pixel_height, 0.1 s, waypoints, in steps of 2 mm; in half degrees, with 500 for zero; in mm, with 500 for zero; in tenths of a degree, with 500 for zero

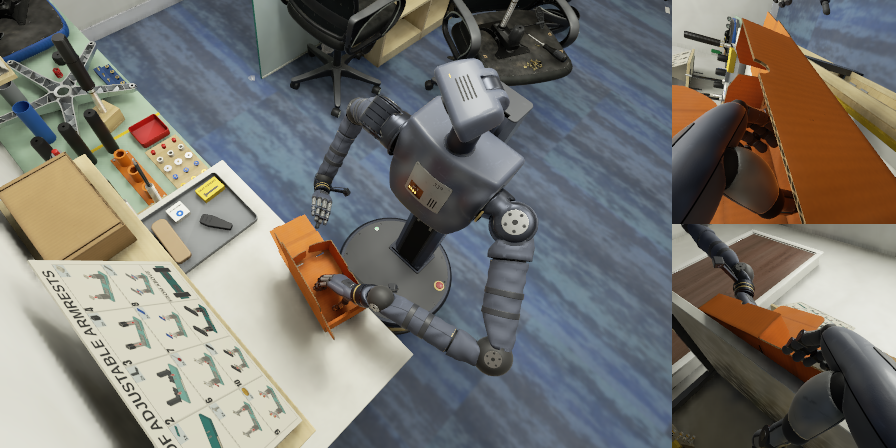R 42 1340 682, -22 26 -94, 18 -93 -31, 90, tips 15 -6 124, 21 99 125, 4 99 125, -12 100 122, -27 98 106. L 72 1256 382, -46 86 -22, 50 4 -87, 57, tips 15 -11 125, 21 -83 126, 4 -83 125, -12 -84 122, -28 -86 110. Base. Camera 2015, 7 89 45, 100 -7 0

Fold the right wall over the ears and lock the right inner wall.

R315226334500500500492t500504500i499496501m500497500r500498500l500498501 L328297377499500499502t503499500i502497500r500500500l500501500 B500500500
